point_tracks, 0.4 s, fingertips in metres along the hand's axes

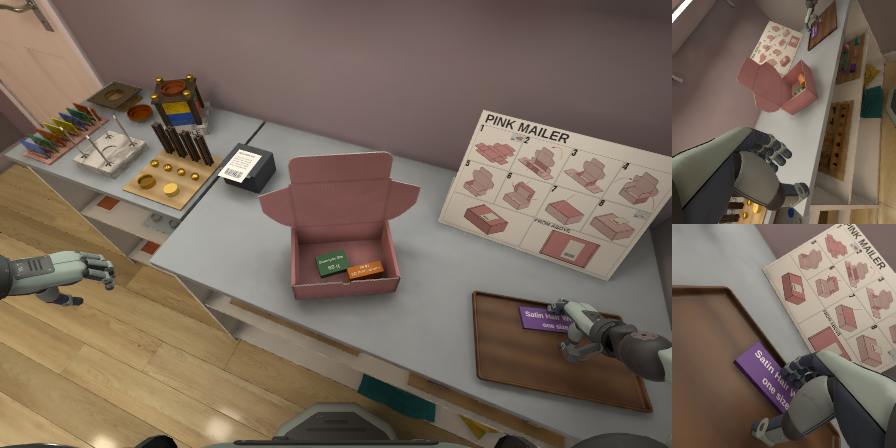R 480 225 681, 0 58 81, 13 -81 58, 64, tips 13 1 104, 17 77 106, 3 77 105, -11 78 103. L -403 112 519, -4 51 86, -79 51 -34, 35, tips 13 -16 105, 18 -63 105, 4 -63 105, -11 -63 102. Base. Head 0 54. Camera 711, 0 -58 -81
0: (593.7, 306.5, 0.583)
1: (562.1, 346.7, 0.657)
2: (551.5, 308.1, 0.705)
3 thumb: (0.013, 0.001, 0.104)
4 index: (0.017, 0.077, 0.106)
5 middle: (0.003, 0.077, 0.105)
6 ring: (-0.011, 0.078, 0.103)
10: (33.7, 261.3, 0.416)
11: (73.1, 300.5, 0.510)
12: (107.9, 281.1, 0.528)
13 thumb: (0.013, -0.016, 0.105)
14 index: (0.018, -0.063, 0.105)
15 middle: (0.004, -0.063, 0.105)
16 ring: (-0.011, -0.063, 0.102)
base: (0.000, 0.000, 0.000)
head: (0.000, 0.949)

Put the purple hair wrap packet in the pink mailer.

0: (593.0, 305.6, 0.585)
1: (561.2, 345.2, 0.660)
2: (550.9, 306.7, 0.708)
6 ring: (-0.011, 0.077, 0.102)
10: (33.7, 261.3, 0.416)
11: (73.4, 300.4, 0.510)
12: (107.8, 281.1, 0.528)
13 thumb: (0.013, -0.016, 0.104)
16 ring: (-0.010, -0.062, 0.102)
